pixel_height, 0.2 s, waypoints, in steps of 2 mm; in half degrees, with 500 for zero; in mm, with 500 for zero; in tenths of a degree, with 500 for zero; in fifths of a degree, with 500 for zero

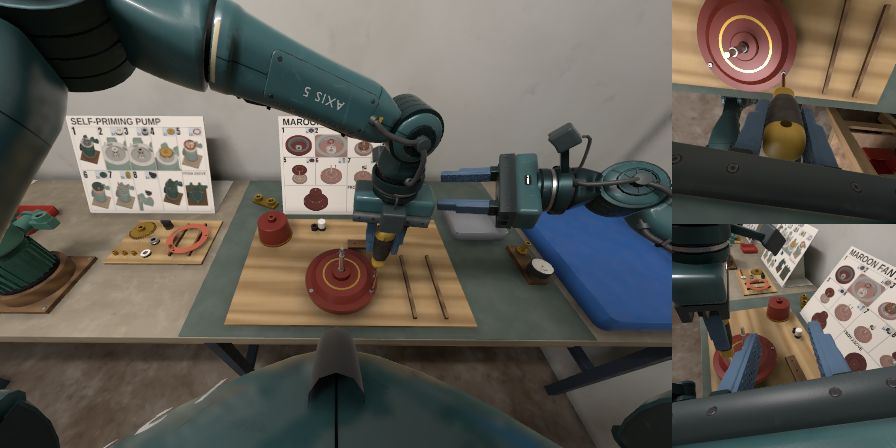R 191 246 332, -88 28 38, 29 -32 90, 50. L 82 322 274, -1 100 0, 99 1 -13, 32. Base. Head 0 45. Camera 1336, 0 70 71, 100 0 0

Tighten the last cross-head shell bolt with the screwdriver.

R445189545 L380245505499555500486 B500500500
